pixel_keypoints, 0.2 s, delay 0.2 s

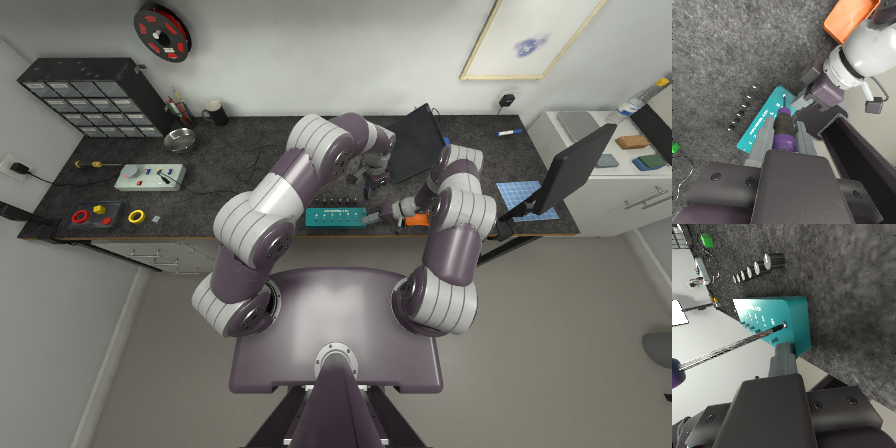R 122 -13 906, -81 26 52, 58 34 74, 0. L 116 -117 782, 1 43 90, 43 81 -40, 29. Base. Head 0 64. Camera 855, 0 -44 -90

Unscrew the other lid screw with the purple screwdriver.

R556482506528494508530497508 L538416499531452507534446492 B500500500
